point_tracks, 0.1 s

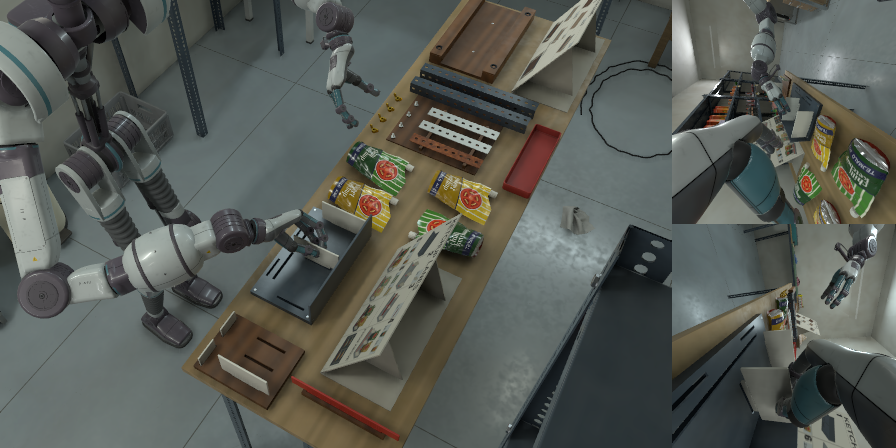R -53 64 1727, 72 61 33, 47 -78 41, 0, tips 22 49 153, 30 67 154, 5 69 154. L 74 -329 1846, 66 69 29, 50 -70 52, 119, tips 21 14 152, 30 -130 154, 6 -130 154. Base. Camera 1499, -1 -59 -81
0: (280.3, 219.5, 1.688)
1: (312.8, 250.5, 1.723)
2: (316.5, 244.4, 1.731)
3: (0.022, 0.049, 0.153)
4: (0.030, 0.067, 0.154)
5: (0.005, 0.069, 0.154)
10: (333.1, 73.1, 1.811)
11: (373.2, 90.8, 1.881)
12: (349.4, 120.8, 1.810)
13: (0.021, 0.014, 0.152)
14: (0.030, -0.130, 0.154)
15: (0.006, -0.130, 0.154)
base: (0.000, 0.000, 0.000)

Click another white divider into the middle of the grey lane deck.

0: (280.4, 220.1, 1.689)
1: (312.5, 251.2, 1.726)
2: (316.2, 245.0, 1.735)
3: (0.026, 0.075, 0.142)
4: (0.029, 0.050, 0.147)
5: (0.006, 0.060, 0.149)
10: (333.2, 73.1, 1.811)
11: (373.3, 90.9, 1.881)
12: (349.5, 120.9, 1.810)
